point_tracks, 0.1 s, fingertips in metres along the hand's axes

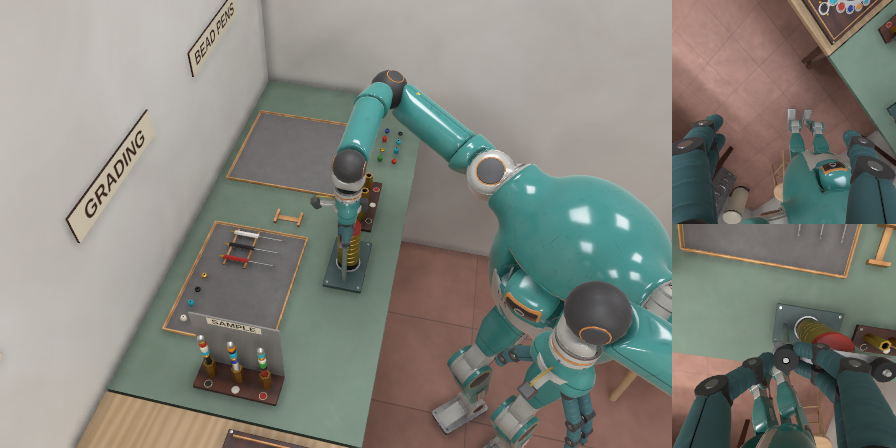R 23 33 1343, -2 66 75, 2 -75 66, 19, tips 0 -18 144, 12 18 146, -12 17 146. L 297 256 816, -2 66 75, -54 -64 55, 126, tips 0 75 145, 12 -74 147, -12 -74 147. Base. Camera 1222, 2 -66 -75
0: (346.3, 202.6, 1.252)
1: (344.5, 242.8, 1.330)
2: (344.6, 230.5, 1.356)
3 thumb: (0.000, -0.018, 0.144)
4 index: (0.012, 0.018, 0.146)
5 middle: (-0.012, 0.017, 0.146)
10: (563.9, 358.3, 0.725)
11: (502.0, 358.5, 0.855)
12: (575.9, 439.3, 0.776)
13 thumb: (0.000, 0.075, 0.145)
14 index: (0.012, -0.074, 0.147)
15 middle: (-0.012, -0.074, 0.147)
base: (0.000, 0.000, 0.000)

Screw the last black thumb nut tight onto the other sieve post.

0: (346.5, 202.8, 1.253)
1: (344.4, 240.6, 1.336)
2: (344.9, 233.1, 1.351)
3 thumb: (0.000, -0.007, 0.140)
4 index: (0.012, 0.011, 0.143)
5 middle: (-0.012, 0.008, 0.143)
10: (563.5, 358.3, 0.725)
11: (501.8, 358.5, 0.856)
12: (575.6, 439.2, 0.776)
